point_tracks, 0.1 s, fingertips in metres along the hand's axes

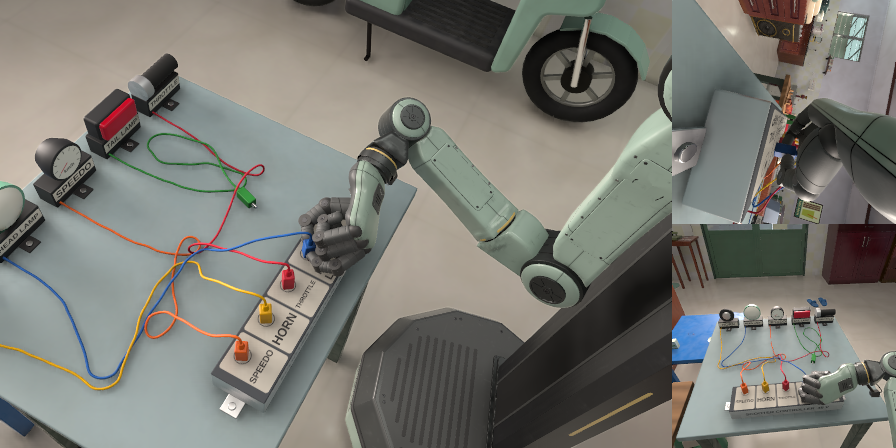R -51 42 890, -89 43 12, 30 77 -56, 3, tips 16 40 126, 25 71 132, 8 54 76, -14 52 68. Base. Camera 827, 13 -55 -83
0: (371.1, 216.4, 0.876)
1: (300.4, 244.0, 0.897)
2: (304.2, 255.5, 0.884)
3 thumb: (0.016, 0.040, 0.126)
4 index: (0.025, 0.071, 0.132)
5 middle: (0.008, 0.054, 0.076)
6 ring: (-0.014, 0.052, 0.068)
base: (0.000, 0.000, 0.000)

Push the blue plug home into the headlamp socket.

0: (369.4, 217.5, 0.878)
1: (299.0, 245.0, 0.899)
2: (302.8, 256.7, 0.886)
3 thumb: (0.016, 0.039, 0.126)
4 index: (0.025, 0.072, 0.132)
6 ring: (-0.014, 0.051, 0.068)
